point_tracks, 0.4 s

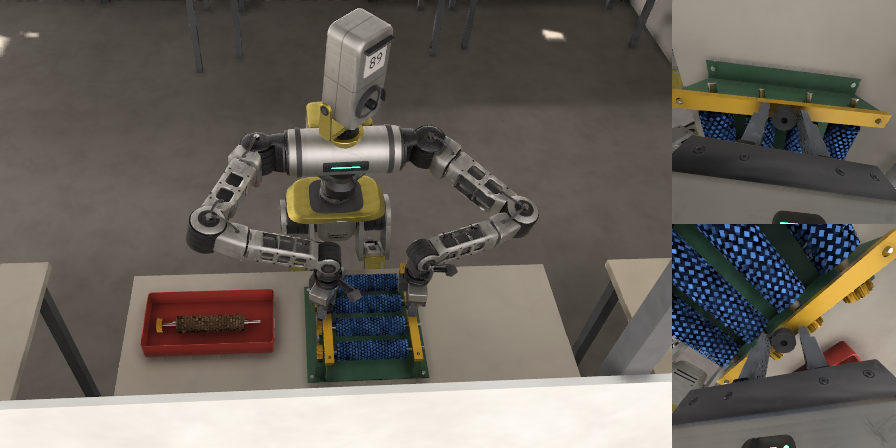R -24 216 1715, -3 66 75, -44 67 -60, 39. L 197 211 1729, -3 66 75, -5 75 -66, 39. Base. Camera 2346, 3 -66 -75
0: (326.6, 279.1, 1.624)
1: (330.7, 298.3, 1.733)
2: (320.4, 315.4, 1.697)
10: (416.6, 276.2, 1.639)
11: (411.1, 313.3, 1.709)
12: (410.5, 294.6, 1.748)
base: (0.000, 0.000, 0.000)

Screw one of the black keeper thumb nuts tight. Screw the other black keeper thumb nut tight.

0: (326.7, 279.1, 1.624)
1: (330.3, 298.1, 1.733)
2: (320.9, 315.6, 1.696)
10: (416.7, 276.2, 1.639)
11: (411.7, 313.3, 1.710)
12: (410.1, 294.6, 1.748)
